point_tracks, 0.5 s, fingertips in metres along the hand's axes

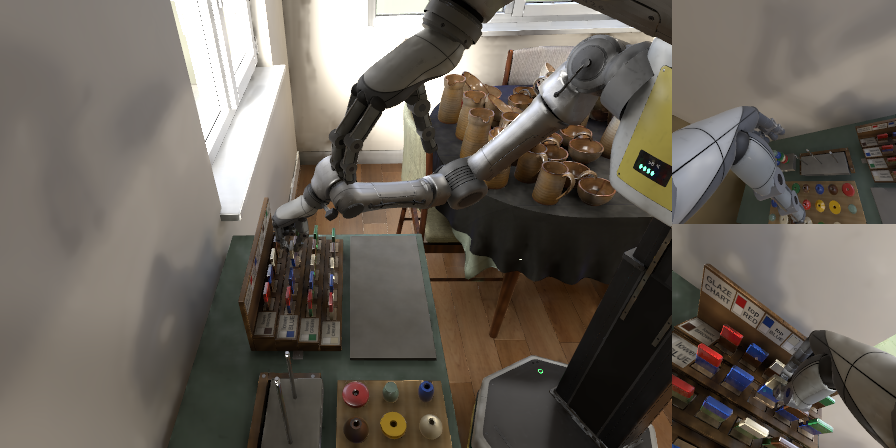R -110 58 1122, 0 77 64, -100 -2 2, 0, tips 17 41 134, 18 61 135, 7 49 68, -11 46 60. L 62 -90 561, 4 77 64, 91 -29 30, 104, tips 9 10 133, 25 -112 135, 6 -113 135, -11 -113 131. Base. Camera 888, -3 -77 -64
0: (287.8, 208.1, 1.045)
1: (294.9, 246.1, 1.122)
2: (286.9, 245.9, 1.122)
3 thumb: (0.017, 0.041, 0.134)
4 index: (0.018, 0.061, 0.135)
5 middle: (0.007, 0.049, 0.068)
6 ring: (-0.011, 0.046, 0.060)
10: (388.5, 54.6, 0.484)
11: (426.6, 139.9, 0.579)
12: (339.8, 163.6, 0.542)
13 thumb: (0.009, 0.010, 0.133)
14 index: (0.025, -0.112, 0.135)
15 middle: (0.006, -0.113, 0.135)
16 ring: (-0.011, -0.113, 0.131)
base: (0.000, 0.000, 0.000)

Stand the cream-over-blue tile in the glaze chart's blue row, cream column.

0: (289.5, 216.0, 1.061)
1: (295.9, 252.9, 1.137)
2: (288.0, 252.7, 1.138)
3 thumb: (0.018, 0.054, 0.129)
4 index: (0.019, 0.048, 0.130)
5 middle: (0.007, 0.048, 0.068)
6 ring: (-0.011, 0.046, 0.061)
10: (389.3, 54.1, 0.484)
11: (427.4, 139.5, 0.579)
12: (340.6, 163.3, 0.542)
